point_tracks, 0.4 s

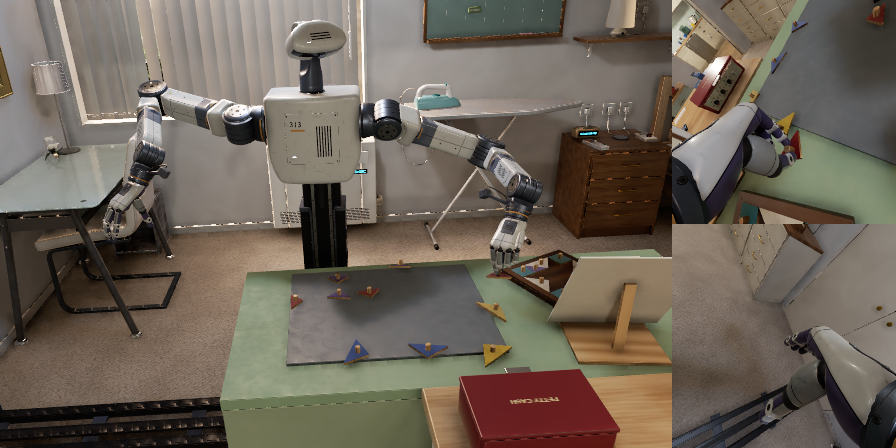R -589 19 1609, 5 91 41, -67 34 -66, 96, tips 15 -12 123, 21 106 124, 4 106 125, -13 107 122, -28 104 102. L 436 119 1493, 5 90 43, 58 -38 72, 2, tips 15 -33 124, 16 -57 126, 6 -44 71, -10 -41 63, -21 -39 57. Base. Camera 1684, -4 -91 -42
0: (122.6, 190.8, 1.560)
1: (149.0, 222.9, 1.648)
2: (112.3, 236.6, 1.571)
3: (0.015, -0.012, 0.123)
4: (0.021, 0.106, 0.124)
5: (0.004, 0.106, 0.125)
6: (-0.013, 0.107, 0.122)
7: (-0.028, 0.104, 0.102)
10: (501.3, 227.3, 1.441)
11: (499.3, 265.7, 1.501)
12: (496.2, 269.3, 1.485)
13: (0.015, -0.033, 0.124)
14: (0.016, -0.057, 0.126)
15: (0.006, -0.044, 0.071)
16: (-0.010, -0.041, 0.063)
17: (-0.021, -0.039, 0.057)
base: (0.000, 0.000, 0.000)

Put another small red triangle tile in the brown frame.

0: (122.6, 190.8, 1.559)
1: (149.0, 222.9, 1.648)
2: (112.2, 236.6, 1.571)
10: (533.5, 221.5, 1.470)
11: (530.8, 259.3, 1.529)
12: (527.7, 262.4, 1.516)
13: (0.015, -0.037, 0.124)
14: (0.017, -0.053, 0.124)
16: (-0.010, -0.041, 0.064)
